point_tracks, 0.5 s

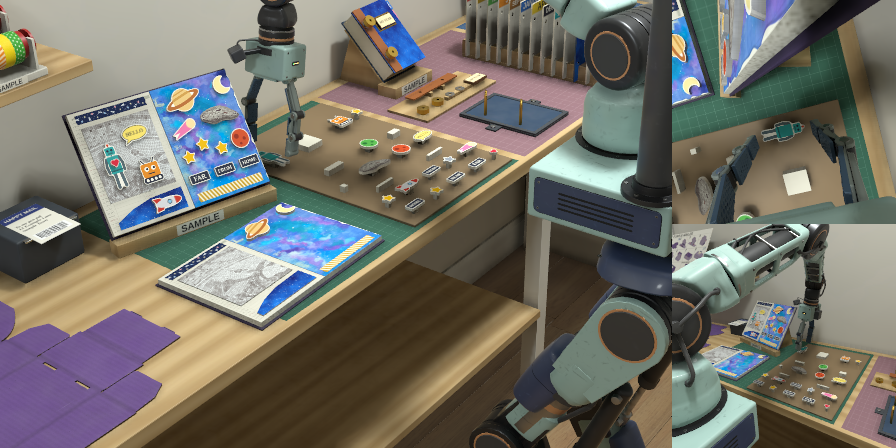R -118 -153 2043, -7 93 37, -77 -28 57, 89. Base. Camera 917, -4 -87 -49
0: (273.4, 74.7, 1.999)
1: (292.6, 146.2, 2.012)
2: (248.3, 131.8, 2.074)
base: (0.000, 0.000, 0.000)

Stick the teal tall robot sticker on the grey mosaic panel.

0: (273.2, 85.1, 2.007)
1: (292.8, 156.1, 2.020)
2: (248.7, 142.0, 2.082)
